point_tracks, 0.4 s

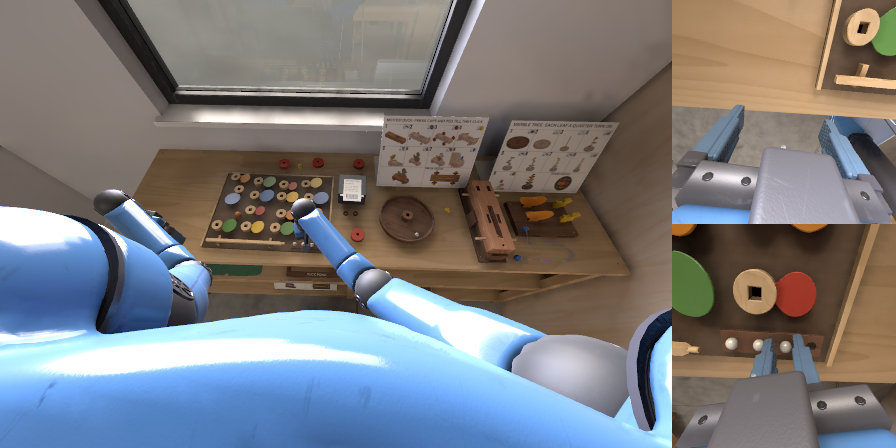R -99 66 888, 0 48 88, 98 -19 10, 23. L -605 51 806, 0 48 88, 99 13 -7, 94. Base. Camera 1650, 0 -48 -88
0: (306.5, 225.2, 0.783)
1: (304.6, 240.6, 0.886)
2: (315.3, 238.5, 0.890)
10: (141.3, 221.0, 0.700)
11: (181.6, 239.3, 0.802)
12: (151.9, 235.0, 0.810)
base: (0.000, 0.000, 0.000)

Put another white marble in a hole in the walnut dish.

0: (307.1, 227.2, 0.796)
1: (305.1, 242.1, 0.899)
2: (315.6, 240.0, 0.903)
10: (141.4, 221.0, 0.700)
11: (181.6, 239.3, 0.802)
12: (151.9, 235.0, 0.810)
